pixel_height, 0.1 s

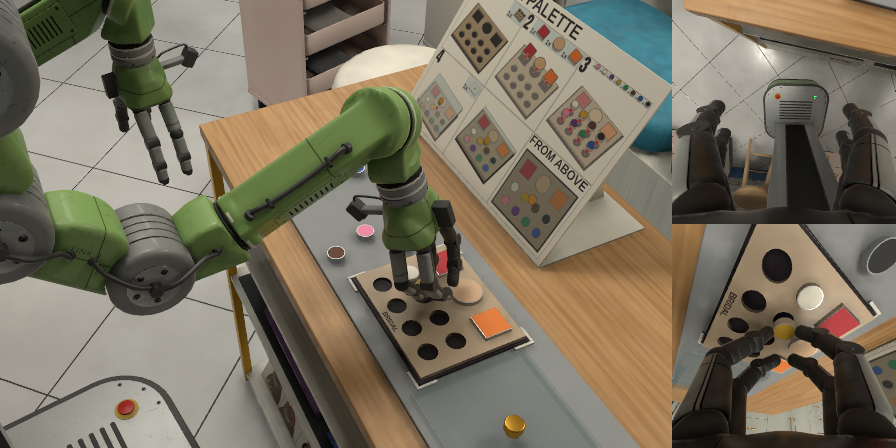R 121 751 673, 31 94 -14, 43 0 90, 22, tips 18 -18 147, 18 20 146, -18 12 145, -18 -12 144. L -283 693 905, 0 100 0, 55 0 -84, 126, tips 18 74 147, 18 -74 147, -18 -74 147, -18 74 147. Base. Camera 803, -1 69 72, 100 2 0

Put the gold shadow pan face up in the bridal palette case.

R435283050500500500485t500504498i500493498m500500500r500499500 L153144110500500500500 B500500500
